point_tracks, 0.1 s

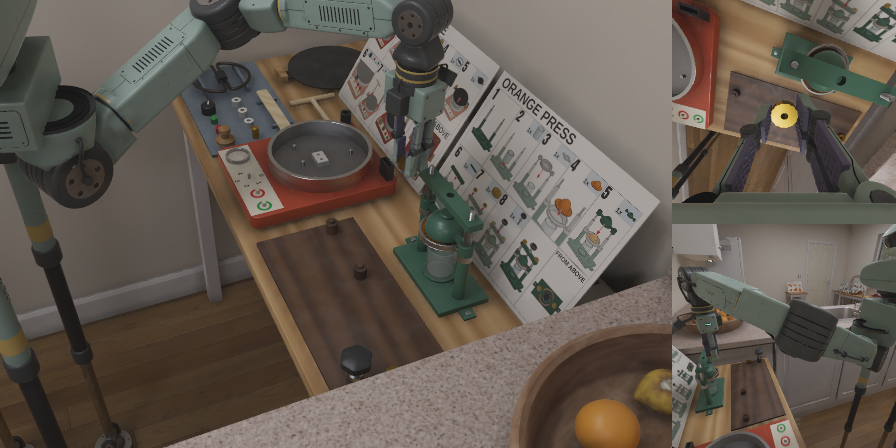R 118 -110 1213, -2 76 65, 65 50 -57, 28. Base. Camera 947, 1 -76 -65
0: (413.5, 92.4, 1.135)
1: (396.6, 149.8, 1.226)
2: (417.1, 163.0, 1.199)
base: (0.000, 0.000, 0.000)

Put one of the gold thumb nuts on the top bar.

0: (431.9, 86.3, 1.146)
1: (417.2, 146.1, 1.232)
2: (432.3, 153.4, 1.216)
